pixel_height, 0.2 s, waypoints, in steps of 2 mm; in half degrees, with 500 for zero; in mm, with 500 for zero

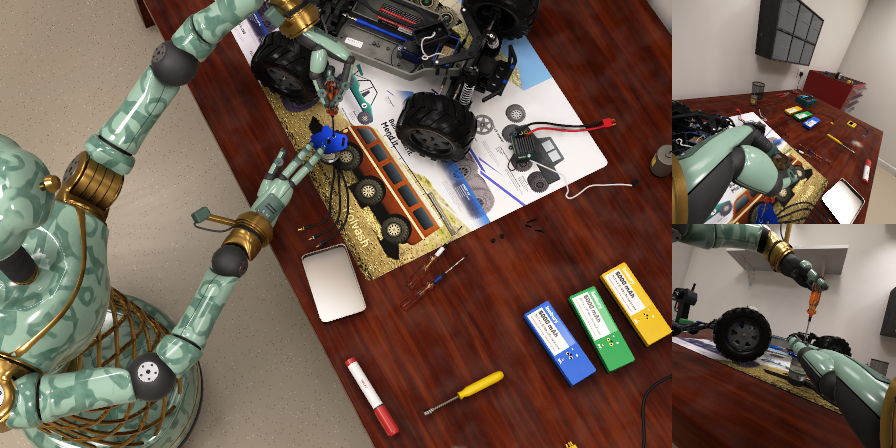R -127 1668 731, 1 69 73, 76 -48 44, 25, tips 46 87 63, 22 120 81, 4 129 85. L -35 1477 769, -7 55 -83, -99 -16 -2, 0, tips 13 -35 103, 14 -42 104, 6 -38 52. Camera 2443, -2 93 36, 100 2 0

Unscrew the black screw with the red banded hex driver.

R277175387500500501498t500500500i500500499m497496505 L331102481501483500500t503477489i503516492m500501501
